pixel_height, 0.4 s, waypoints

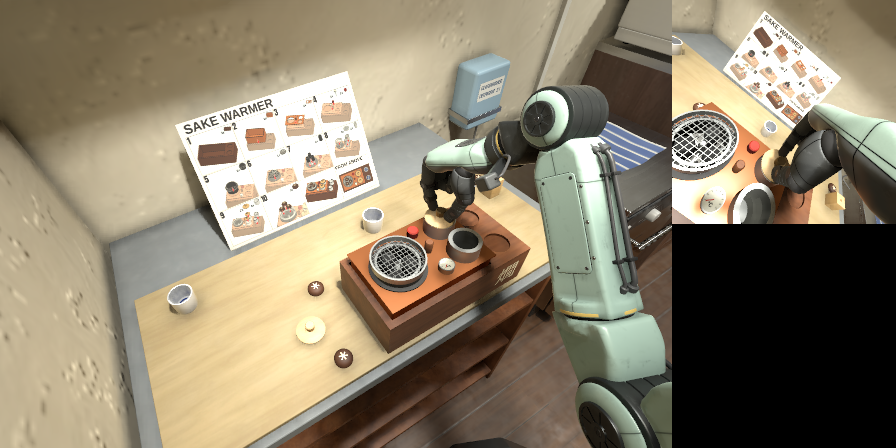R 161 469 479, -2 100 0, -57 -1 82, 8, tips 19 37 148, 21 74 150, 9 54 75, -14 52 68. Base. Camera 651, -5 72 69, 100 7 0

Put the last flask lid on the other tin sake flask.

R442202193500500500507t500494500i498507500m500500506r501497508 B500500500
